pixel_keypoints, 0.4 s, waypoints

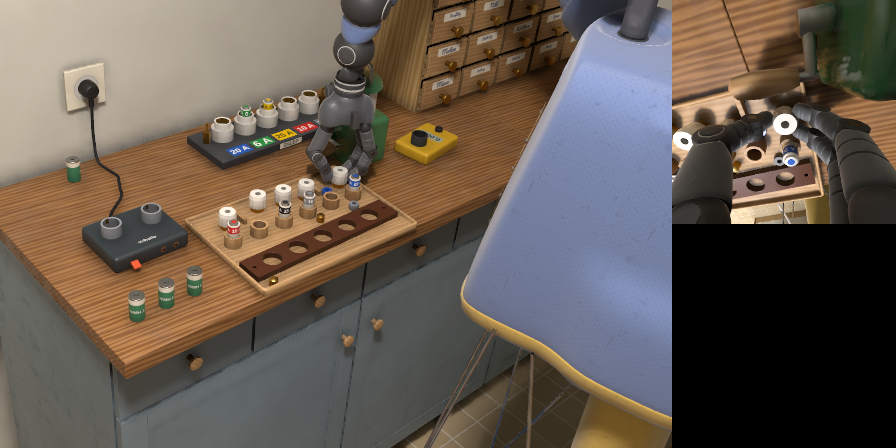R 7 -107 1759, -10 82 57, 92 -15 37, 24, tips 0 -25 176, 15 21 178, -15 22 178. Camera 1817, 9 -82 -57

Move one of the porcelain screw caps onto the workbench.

R510330494496410496509407493t500512497i500492498m500491497
